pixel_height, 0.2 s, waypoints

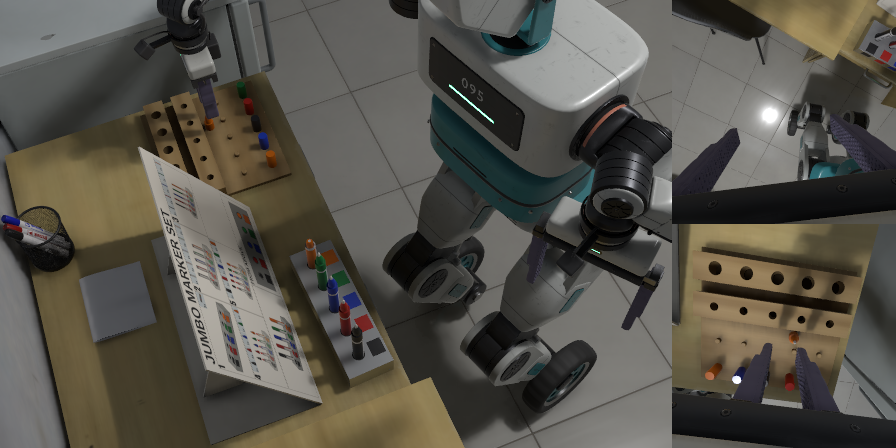R -323 1304 1135, 1 100 0, -36 1 93, 34. L 269 1092 583, 0 100 0, -84 0 54, 128. Base. Camera 1398, -5 84 55, 100 6 0

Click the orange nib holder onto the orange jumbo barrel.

R204102084500500501500 L580294306 B500500500
